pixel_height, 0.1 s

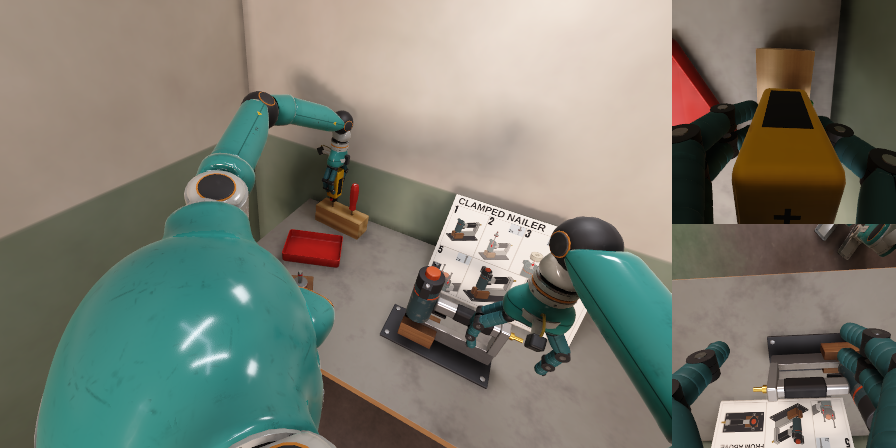R 326 470 296, 0 100 0, -88 0 48, 92, tips 0 -55 145, 12 54 147, -12 54 147. L 48 596 998, -1 100 0, 56 0 83, 42, tips 0 31 146, 12 -28 147, -12 -28 147. Base. Camera 754, 5 61 79, 100 -8 0

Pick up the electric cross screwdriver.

R506350284500500500501t500500500i500500500m500500500 L334185158500500500482t500494500i500503500m500503500 B500500500
